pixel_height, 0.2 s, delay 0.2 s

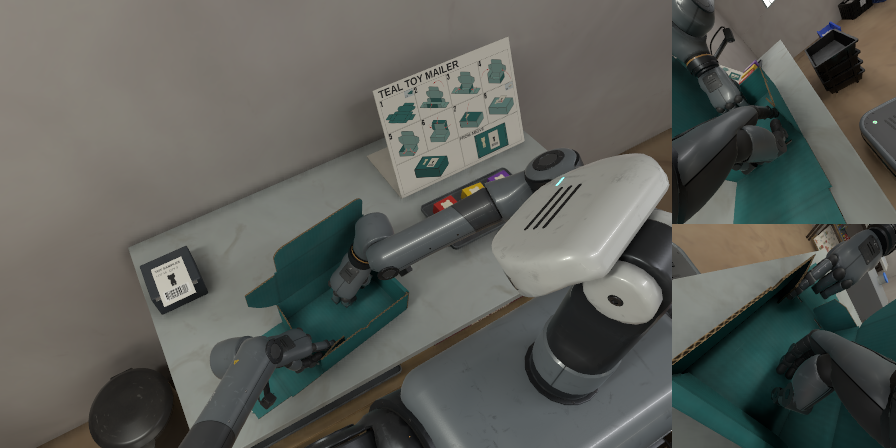R -25 1051 609, 10 93 35, -75 31 -59, 21, tips 16 27 123, 25 63 123, 6 66 125, -13 40 67. L -142 1056 434, 4 100 5, -79 7 -61, 0, tips 34 -82 88, 32 -130 109, 6 -40 65, -13 -37 59. Base. Camera 1074, -5 79 61, 100 7 0

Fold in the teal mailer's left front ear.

R356292007501501499519t500500500i504538501m500500500r500499500 L278367017500492500500t500500500i500499500m500501501r500501501 B500500500
